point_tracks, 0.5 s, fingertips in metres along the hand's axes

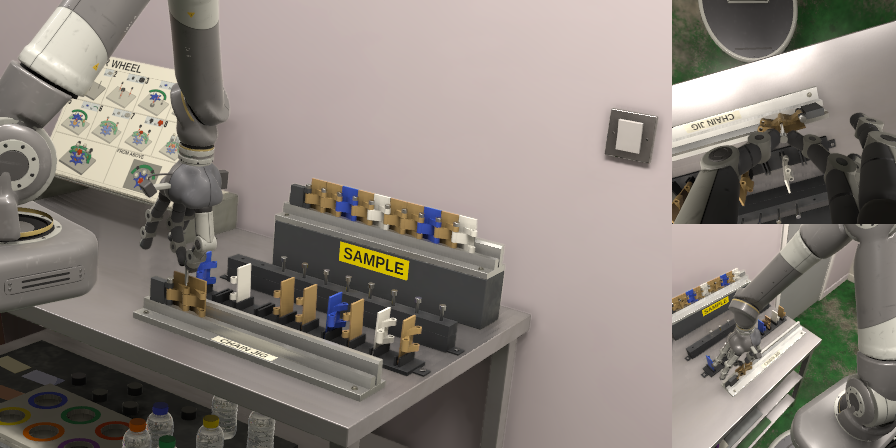R -259 56 1952, -12 93 35, -60 -35 72, 7, tips 0 -16 175, 30 95 176, 0 13 178, -30 102 174. Base. Camera 775, 8 -95 -29
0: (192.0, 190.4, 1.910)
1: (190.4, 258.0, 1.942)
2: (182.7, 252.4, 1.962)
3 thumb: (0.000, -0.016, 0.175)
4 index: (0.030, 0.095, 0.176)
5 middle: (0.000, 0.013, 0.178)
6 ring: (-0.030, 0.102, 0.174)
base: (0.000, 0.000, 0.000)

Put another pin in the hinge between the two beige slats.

0: (191.7, 194.3, 1.913)
1: (189.2, 261.0, 1.947)
2: (183.5, 256.7, 1.961)
3 thumb: (0.000, -0.008, 0.172)
4 index: (0.030, 0.095, 0.177)
5 middle: (0.000, -0.001, 0.172)
6 ring: (-0.030, 0.109, 0.169)
